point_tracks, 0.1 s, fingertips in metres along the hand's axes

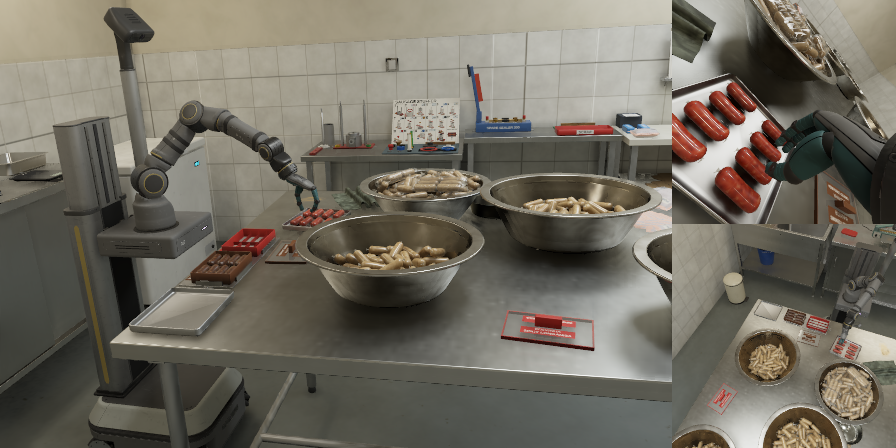R -91 -52 1851, 5 95 30, 93 7 -37, 25, tips 13 20 104, 18 58 105, 4 58 105. Base. Camera 1433, -6 -95 -30
0: (304.0, 169.7, 1.815)
1: (300.0, 206.3, 1.860)
2: (312.8, 207.2, 1.843)
3 thumb: (0.013, 0.020, 0.104)
4 index: (0.018, 0.058, 0.105)
5 middle: (0.004, 0.058, 0.105)
base: (0.000, 0.000, 0.000)

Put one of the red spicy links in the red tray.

0: (310.8, 177.2, 1.817)
1: (307.1, 213.7, 1.861)
2: (320.1, 214.4, 1.845)
5 middle: (0.004, 0.057, 0.105)
